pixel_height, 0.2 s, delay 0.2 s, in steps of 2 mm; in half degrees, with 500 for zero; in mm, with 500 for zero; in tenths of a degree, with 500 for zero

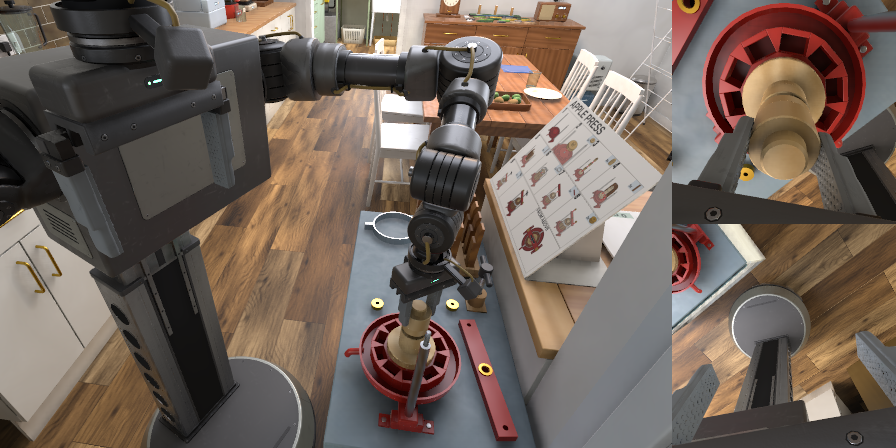R -139 186 279, 0 100 0, -53 0 -85, 110. L 160 562 480, 0 100 0, -91 0 -42, 48. Base. Camera 1502, 1 60 80, 100 -1 0

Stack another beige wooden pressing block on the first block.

R171201658 L415316465500500500490 B500500500
